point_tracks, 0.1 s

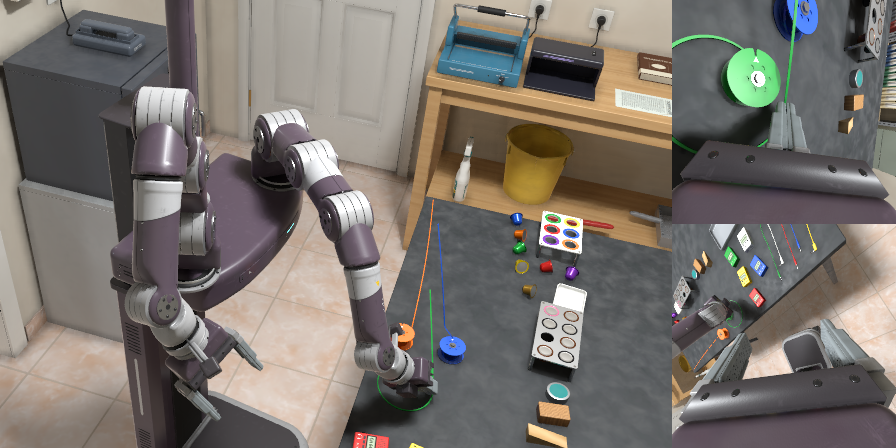R -168 266 1244, 44 67 59, -62 71 -34, 94. L 203 349 1632, 58 43 69, 81 -20 -55, 0. Base. Camera 2082, 8 -79 -60
0: (191.5, 343.3, 1.173)
1: (254.9, 359.3, 1.264)
2: (208.3, 413.6, 1.225)
10: (401.0, 369.2, 1.548)
11: (434.0, 385.6, 1.626)
12: (425.8, 386.3, 1.637)
base: (0.000, 0.000, 0.000)

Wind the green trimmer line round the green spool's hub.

0: (191.3, 343.3, 1.173)
1: (254.8, 359.3, 1.264)
2: (208.2, 413.6, 1.225)
10: (412.6, 359.2, 1.569)
11: (444.4, 373.0, 1.650)
12: (436.2, 373.8, 1.661)
